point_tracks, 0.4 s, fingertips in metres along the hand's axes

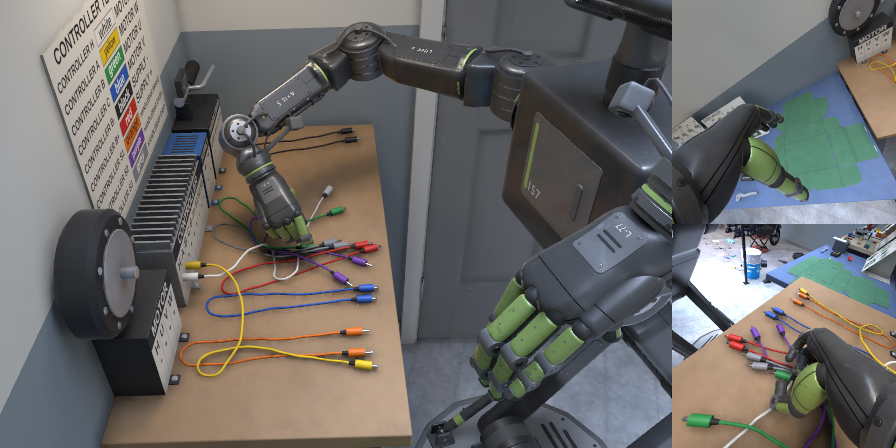R -53 18 1161, 43 63 65, 26 60 -75, 17, tips 17 25 106, 17 70 108, 6 44 74, -10 40 67, -22 39 57. L 176 101 510, 2 78 63, 96 -18 19, 96, tips 15 12 123, 21 -106 124, 4 -106 125, -13 -107 122, -28 -104 102. Base. Camera 1634, -2 -78 -63
0: (275.4, 190.4, 1.084)
1: (304.6, 226.7, 1.175)
2: (309.0, 238.7, 1.148)
3 thumb: (0.017, 0.025, 0.106)
4 index: (0.017, 0.070, 0.108)
5 middle: (0.006, 0.044, 0.074)
6 ring: (-0.010, 0.040, 0.067)
7 little: (-0.022, 0.039, 0.057)
10: (580.8, 233.8, 0.435)
11: (609.7, 329.8, 0.521)
12: (483.8, 361.0, 0.499)
13 thumb: (0.015, 0.012, 0.123)
14 index: (0.021, -0.106, 0.124)
15 middle: (0.004, -0.106, 0.125)
16 ring: (-0.013, -0.107, 0.122)
17 little: (-0.028, -0.104, 0.102)
base: (0.000, 0.000, 0.000)

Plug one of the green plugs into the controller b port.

0: (274.8, 184.8, 1.076)
1: (304.3, 221.8, 1.168)
2: (308.7, 233.6, 1.140)
4 index: (0.017, 0.069, 0.108)
6 ring: (-0.010, 0.040, 0.066)
7 little: (-0.021, 0.039, 0.060)
10: (581.1, 233.9, 0.435)
11: (610.0, 329.9, 0.521)
12: (484.1, 361.1, 0.499)
